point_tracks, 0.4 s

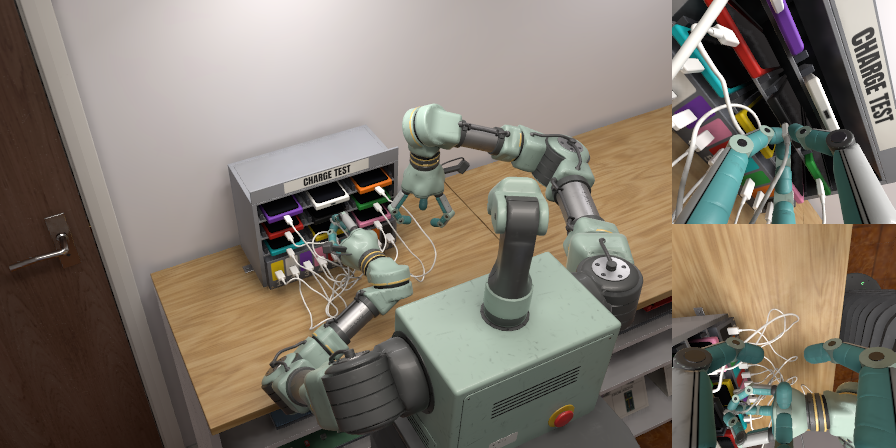R 183 -11 1601, 3 75 66, -18 66 -73, 48, tips 0 -32 132, 28 16 132, -28 16 132. L 3 0 1671, -46 -50 74, -9 -80 -60, 1, tips 0 13 145, 3 -4 145, -6 -4 143. Base. Camera 1253, -3 -75 -66
0: (422.8, 173.4, 1.521)
1: (421.9, 207.8, 1.626)
2: (418.9, 228.5, 1.576)
3: (0.000, -0.032, 0.132)
4: (0.028, 0.016, 0.132)
5: (-0.028, 0.016, 0.132)
10: (362.3, 251.5, 1.582)
11: (335.7, 219.5, 1.664)
12: (336.6, 226.9, 1.677)
13: (0.000, 0.013, 0.145)
14: (0.003, -0.004, 0.145)
15: (-0.006, -0.004, 0.143)
base: (0.000, 0.000, 0.000)

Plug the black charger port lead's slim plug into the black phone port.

0: (422.3, 173.4, 1.522)
1: (421.5, 207.8, 1.626)
2: (418.5, 228.5, 1.576)
5: (-0.027, 0.016, 0.132)
10: (357.5, 247.4, 1.594)
11: (330.4, 207.5, 1.662)
12: (333.1, 230.7, 1.701)
13: (0.000, -0.020, 0.119)
14: (-0.033, 0.019, 0.101)
15: (0.029, 0.017, 0.104)
